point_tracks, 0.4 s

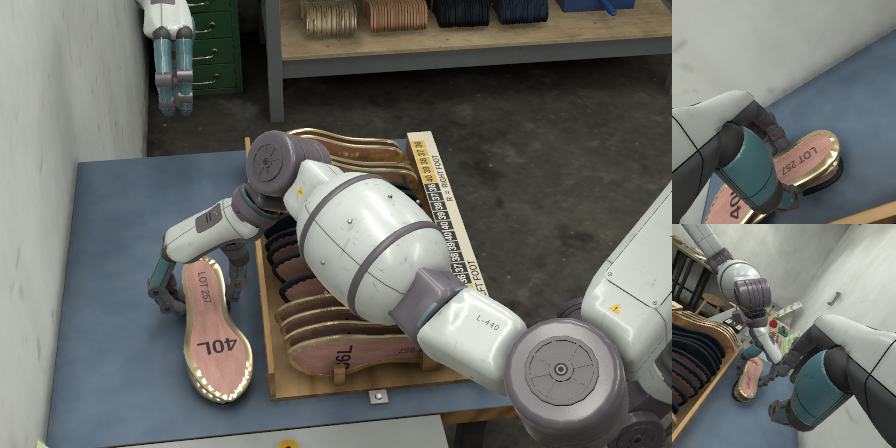R -225 -182 1393, 5 96 28, 12 27 -96, 36, tips 22 30 153, 30 86 155, 6 86 154. L -186 97 1343, -4 77 64, 97 -11 20, 54, tips 21 -18 153, 30 -92 155, 6 -93 154. Base. Camera 993, 1 -75 -66
0: (171.1, 12.6, 1.360)
1: (179.6, 94.5, 1.420)
2: (178.1, 100.3, 1.366)
3: (0.022, 0.030, 0.153)
4: (0.030, 0.086, 0.155)
5: (0.006, 0.086, 0.154)
10: (197.6, 226.8, 1.266)
11: (228.4, 289.3, 1.350)
12: (174.8, 295.9, 1.336)
13: (0.021, -0.018, 0.153)
14: (0.030, -0.092, 0.155)
15: (0.006, -0.093, 0.154)
base: (0.000, 0.000, 0.000)

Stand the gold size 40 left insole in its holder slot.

0: (171.1, 12.5, 1.360)
1: (179.6, 94.4, 1.420)
2: (178.1, 100.2, 1.366)
3: (0.022, 0.029, 0.154)
4: (0.030, 0.086, 0.154)
10: (193.7, 194.1, 1.230)
11: (218.9, 261.2, 1.313)
12: (177.4, 266.1, 1.302)
13: (0.023, -0.042, 0.149)
14: (0.030, -0.074, 0.151)
15: (0.006, -0.085, 0.153)
